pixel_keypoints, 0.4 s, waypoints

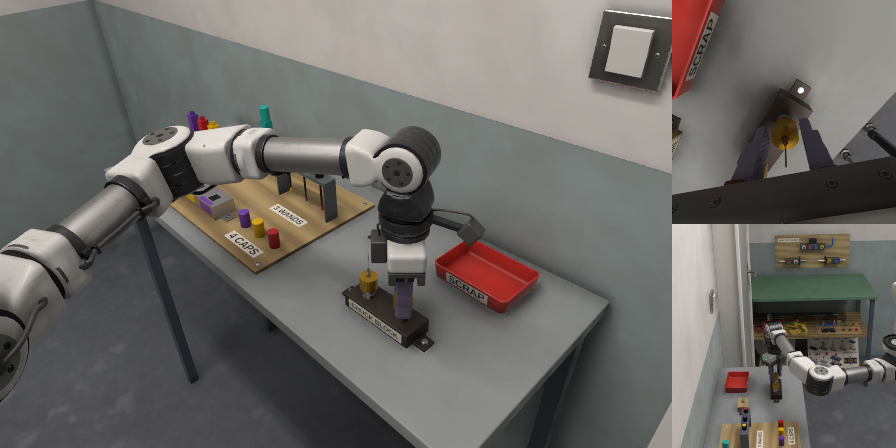R 96 108 720, 5 82 56, -6 57 -82, 37. Base. Camera 566, -5 -82 -57

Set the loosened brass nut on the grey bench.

R568509500564598487566622513 B500500500
